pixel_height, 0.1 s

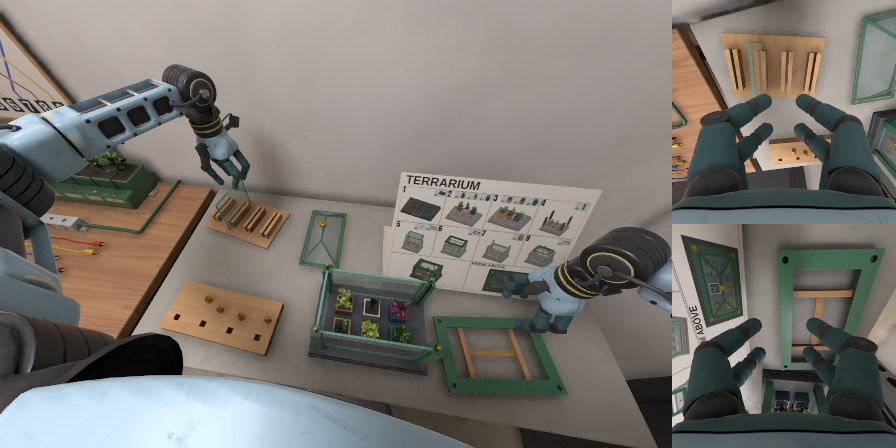R 391 513 165, 0 100 1, -2 1 -100, 46, tips 19 -31 131, 19 31 131, -19 30 131, -19 -30 131. L -269 430 471, 1 100 -1, 94 -1 -34, 24, tips 19 20 131, 19 -20 131, -19 -21 131, -19 20 131. Base. Head 15 53. Camera 634, 0 80 60, 100 0 0

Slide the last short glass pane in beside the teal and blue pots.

R522307121500500500499t500500500i500500500m500500500r500500500 L224173184501503501500i500500500m500500500r500500500 B500500500
